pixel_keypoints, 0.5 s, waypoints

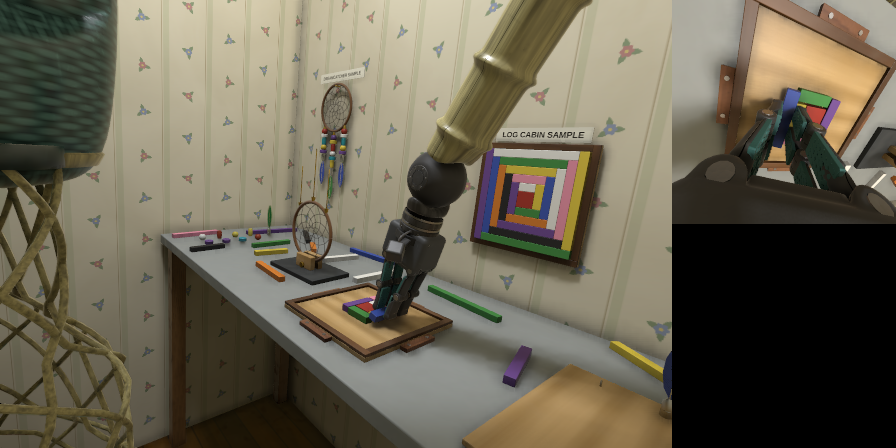R 98 139 635, -23 90 37, -59 -44 68, 15. Camera 289, 8 -98 -18

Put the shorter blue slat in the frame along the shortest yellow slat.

R573534506557627514549618497
